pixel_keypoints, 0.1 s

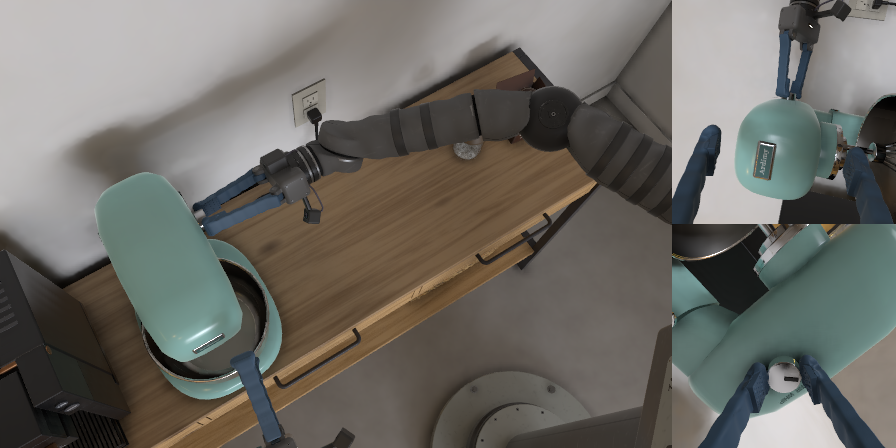R -203 -11 969, -85 48 -21, 45 49 -74, 33. L -133 209 904, -40 -89 22, -8 27 96, 124. Camera 1255, 1 -39 -92

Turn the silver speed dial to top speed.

R438436500369477498378499501 L441823500
